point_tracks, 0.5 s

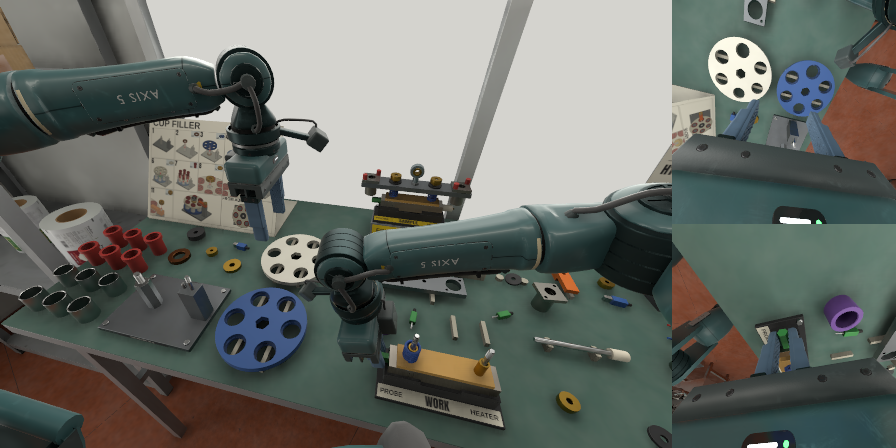R 69 211 434, 29 81 51, 23 -58 78, 14. L -109 -9 441, 0 80 60, -18 59 -79, 67. Base. Camera 481, 0 -80 -60
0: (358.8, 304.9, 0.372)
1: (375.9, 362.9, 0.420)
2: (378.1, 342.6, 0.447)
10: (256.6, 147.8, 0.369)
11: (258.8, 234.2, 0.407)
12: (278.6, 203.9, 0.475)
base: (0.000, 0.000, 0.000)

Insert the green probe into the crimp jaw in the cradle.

0: (360.4, 305.1, 0.372)
1: (376.7, 367.2, 0.415)
2: (379.6, 339.2, 0.452)
10: (256.5, 147.8, 0.369)
11: (258.8, 234.2, 0.407)
12: (278.5, 203.9, 0.476)
